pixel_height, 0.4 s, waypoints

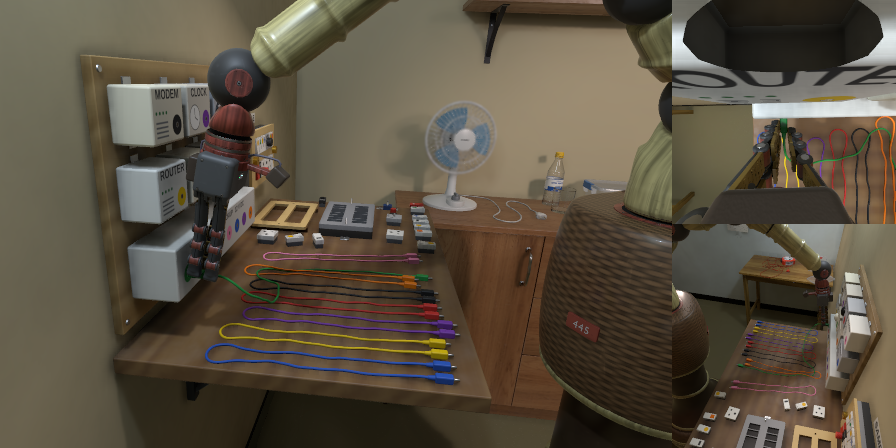R -187 279 632, -21 98 2, 9 -1 100, 11. Base. Camera 405, 1 31 95, 100 -4 0

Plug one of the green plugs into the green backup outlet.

R198263127500500504489 B500500500
